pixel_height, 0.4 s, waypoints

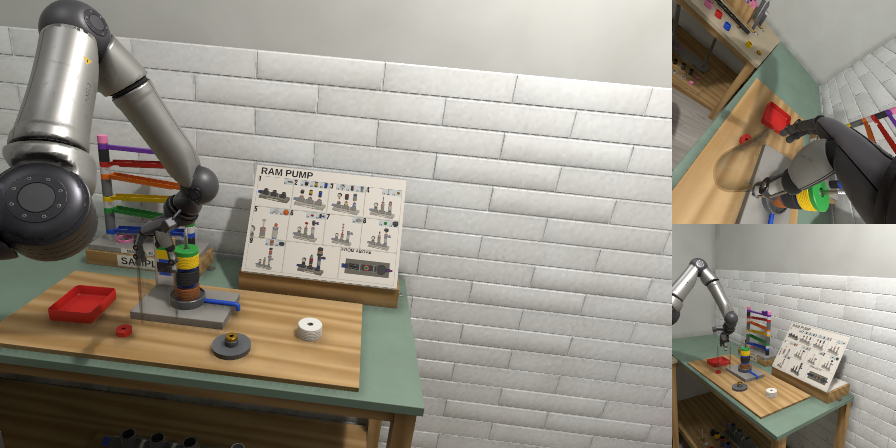R -327 407 803, 0 100 0, -93 0 36, 69, tips 12 -1 105, 20 81 106, 5 80 105, -8 36 47. Base. Camera 611, 3 34 94, 100 -9 0

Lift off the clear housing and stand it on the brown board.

R157289143501490500485t501513501i499494501m500493500r500500500
